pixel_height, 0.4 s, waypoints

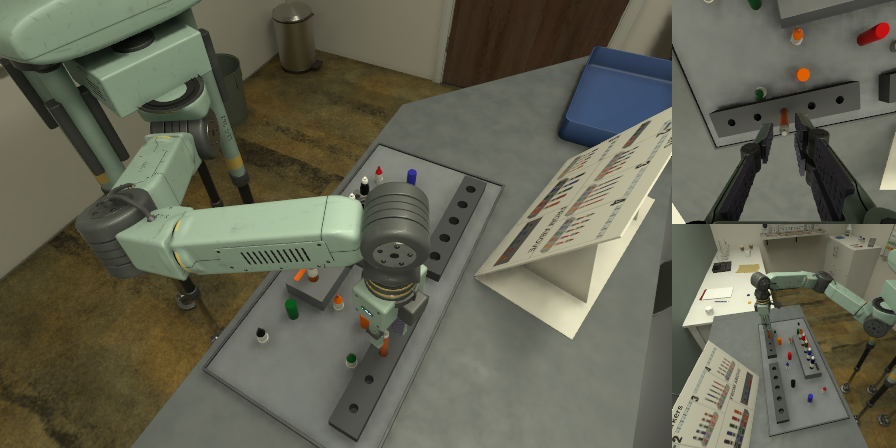R 42 578 259, 0 100 0, 69 0 73, 25. Base. Camera 707, -4 78 62, 100 5 0

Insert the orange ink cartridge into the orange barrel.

R384330122500500500475 B500500500
